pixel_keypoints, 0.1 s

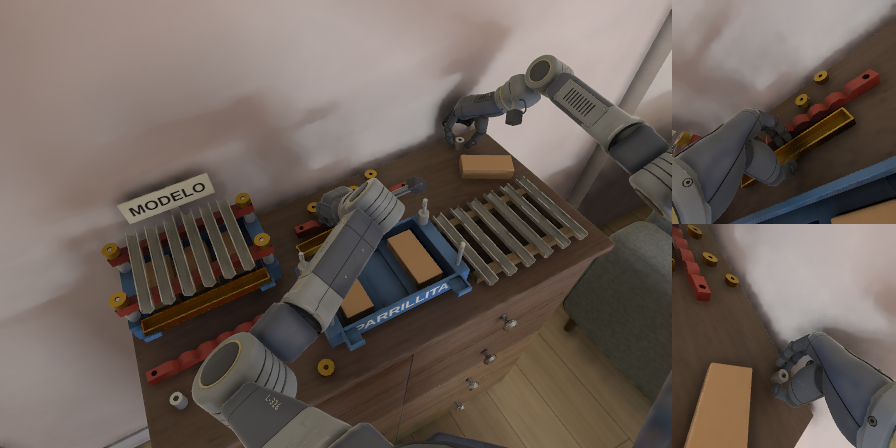R 296 -199 983, -4 58 82, -88 -41 25, 25, tips 15 27 125, 24 67 125, 6 67 125, -10 40 66, -21 39 60. L 22 5 849, 3 56 83, 49 71 -50, 30, tips 15 -24 124, 24 -69 125, 6 -69 125, -10 -40 66, -21 -39 60. Base. Camera 1588, -7 -62 -78

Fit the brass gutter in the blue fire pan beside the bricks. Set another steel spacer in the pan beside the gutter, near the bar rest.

R638313501629379502615370500t500506500i500496500m500495500r500500501l500500500 L509447501515513503505491499t500496500i499505500m500505500r500500499l500500500 B500500500
